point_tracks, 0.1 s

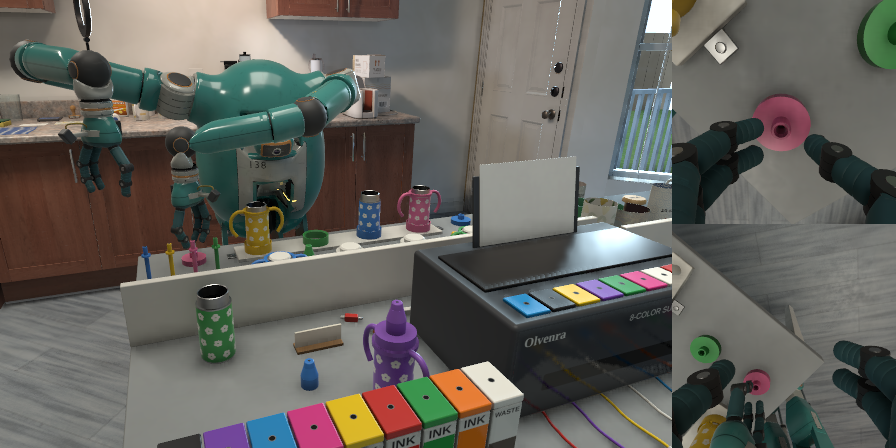R -476 -79 988, 0 94 35, -90 -16 41, 73, tips 0 -46 146, 12 45 147, -12 45 146. L -349 36 1137, -1 94 34, -35 32 -88, 30, tips 0 24 146, 12 -23 147, -12 -23 147. Base. Camera 491, 0 -94 -35
0: (99.4, 128.3, 0.947)
1: (124.8, 188.5, 0.969)
2: (93.9, 183.0, 1.007)
3: (0.000, -0.046, 0.146)
4: (0.012, 0.045, 0.147)
5: (-0.012, 0.045, 0.146)
10: (186.2, 190.4, 1.095)
11: (184.7, 241.6, 1.115)
12: (197.5, 234.5, 1.159)
13: (0.000, 0.024, 0.146)
14: (0.012, -0.023, 0.147)
15: (-0.012, -0.023, 0.147)
base: (0.000, 0.000, 0.000)

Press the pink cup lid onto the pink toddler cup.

0: (99.4, 128.4, 0.947)
1: (124.8, 188.6, 0.969)
2: (93.8, 183.0, 1.008)
4: (0.012, 0.045, 0.146)
10: (186.4, 199.6, 1.105)
11: (184.8, 250.3, 1.124)
12: (197.5, 242.9, 1.168)
